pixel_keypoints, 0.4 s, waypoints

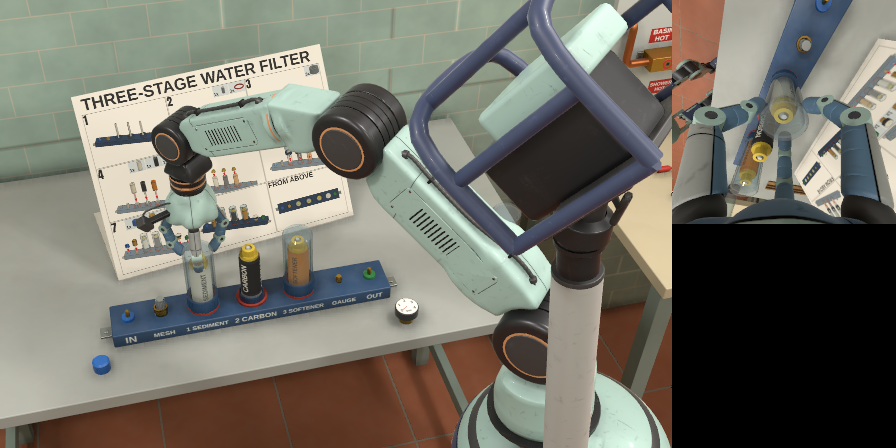R -244 51 1630, 0 76 65, -17 -64 75, 48, tips 0 -32 146, 28 16 146, -27 17 146. Base. Camera 1266, 1 -76 -65

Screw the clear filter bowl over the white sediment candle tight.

R356462500351554506372529494t500517494i482490493m519486492 B500500500
